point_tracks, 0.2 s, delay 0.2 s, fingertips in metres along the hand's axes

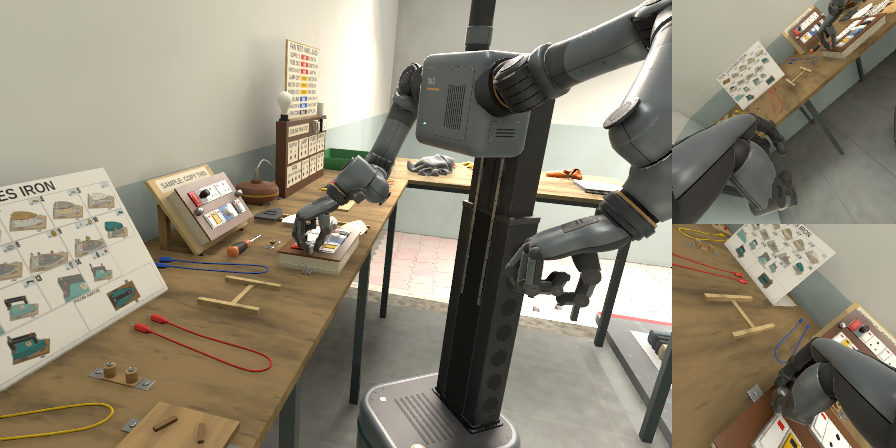R -66 56 1133, -10 95 29, -99 -6 -14, 10, tips 17 31 123, 24 57 125, 6 59 124, -14 42 56. L 281 105 593, -6 95 30, 95 15 -29, 11, tips 17 -27 108, 26 -66 109, 6 -44 75, -13 -40 67. Base. Camera 463, 6 -95 -30
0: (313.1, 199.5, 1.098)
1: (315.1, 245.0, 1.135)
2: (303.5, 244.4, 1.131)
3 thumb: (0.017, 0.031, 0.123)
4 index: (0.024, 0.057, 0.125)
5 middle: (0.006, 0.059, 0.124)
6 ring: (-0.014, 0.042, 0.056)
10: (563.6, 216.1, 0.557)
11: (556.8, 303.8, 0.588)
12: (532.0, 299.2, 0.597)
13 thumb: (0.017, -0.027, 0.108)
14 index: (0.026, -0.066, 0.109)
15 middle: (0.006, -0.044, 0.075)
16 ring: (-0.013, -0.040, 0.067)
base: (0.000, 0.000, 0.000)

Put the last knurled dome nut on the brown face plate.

0: (313.1, 200.5, 1.098)
1: (312.5, 245.9, 1.134)
2: (305.0, 244.6, 1.137)
3 thumb: (0.019, 0.047, 0.119)
4 index: (0.023, 0.047, 0.121)
5 middle: (0.006, 0.053, 0.122)
6 ring: (-0.013, 0.043, 0.056)
10: (562.7, 215.9, 0.557)
11: (556.0, 303.6, 0.589)
12: (531.2, 298.9, 0.598)
